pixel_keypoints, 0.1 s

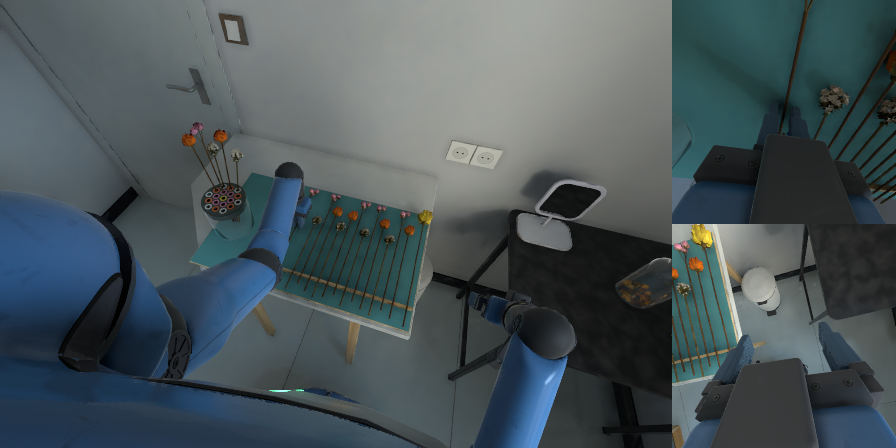R 364 188 672, 20 10 97, 93 30 -22, 94. L -129 -3 1001, 0 58 81, 95 26 -18, 18. Base. Head 22 54. Camera 833, 0 -59 -81

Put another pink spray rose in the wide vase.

R679638499 L457463500464498501458496498 B500500500
